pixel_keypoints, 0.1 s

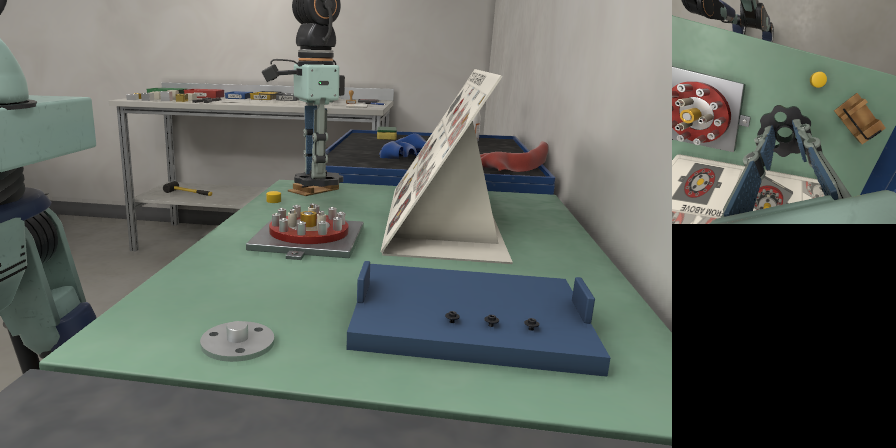R -39 -112 1065, -2 96 29, -32 -28 91, 32. Base. Camera 1137, 2 -96 -29

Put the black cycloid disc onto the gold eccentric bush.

R477303461478405475476403449
